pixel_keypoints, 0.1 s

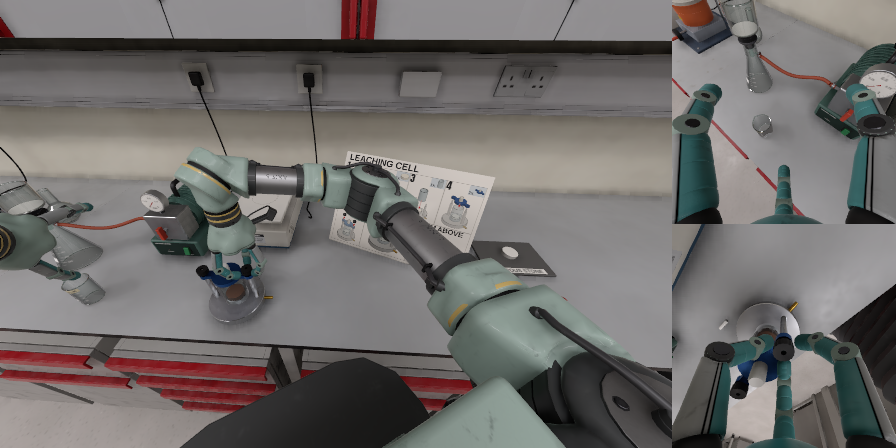R -209 103 521, -1 76 64, 20 63 -75, 28, tips 0 -22 146, 19 11 146, -19 11 146. L -567 30 443, -50 2 87, 51 -80 31, 142, tips 0 82 147, 71 -41 147, -71 -41 147. Base. Head -24 40. Camera 551, 0 -76 -64

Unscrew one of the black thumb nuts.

R394507500412555496407576505t500503500i498498500m503499500 L167526500 B500500500
